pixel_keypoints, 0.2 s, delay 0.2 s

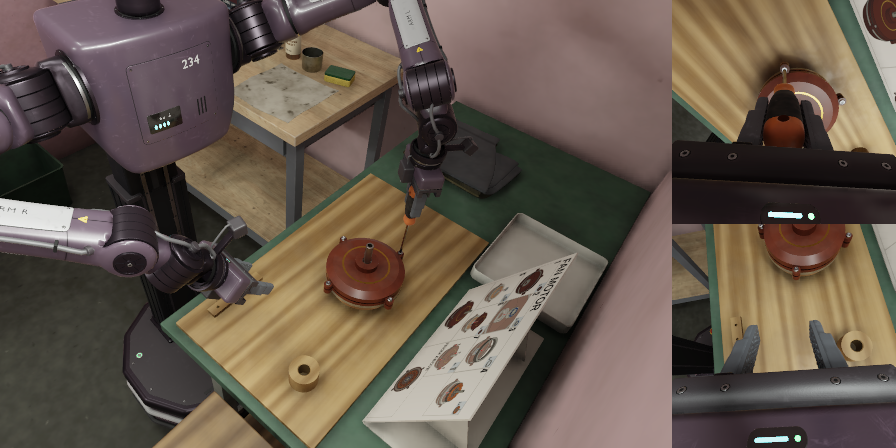R -146 98 882, 41 20 89, 70 56 -45, 52. L 162 -40 1022, -8 68 73, 16 73 -67, 32. Base. Camera 924, 8 -69 -72

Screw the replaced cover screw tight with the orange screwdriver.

R377568500 L588404504573474515578467492 B500500500
